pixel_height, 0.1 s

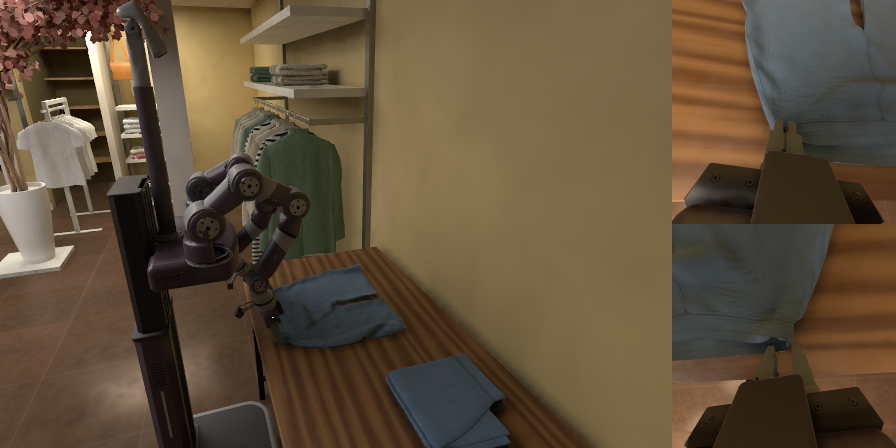R -209 832 1115, 19 98 9, 42 0 -91, 22. L -289 840 1441, 66 74 15, 23 0 -97, 5. Base. Camera 877, 0 36 93, 100 1 0

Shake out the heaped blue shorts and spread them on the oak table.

R280331053494500514500 L267287037500500500495 B500500500
